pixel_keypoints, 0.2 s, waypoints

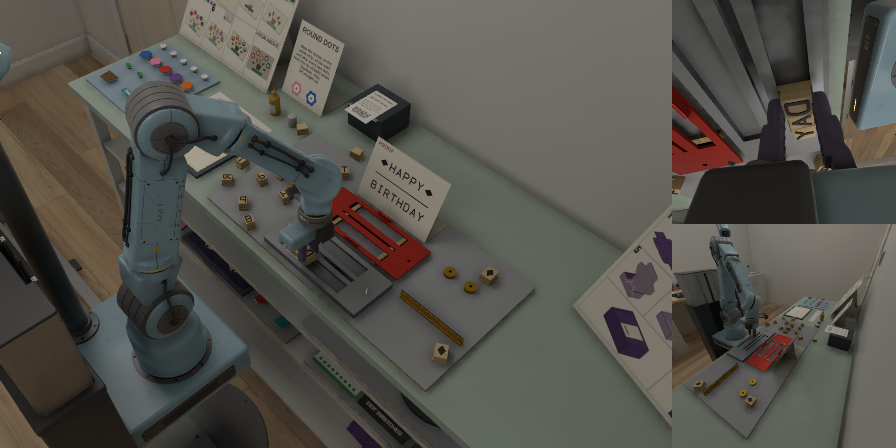R -49 52 1353, -8 72 69, -73 44 -53, 23. Camera 1087, 0 -67 -74

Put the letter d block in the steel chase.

R478474503481531501470542505
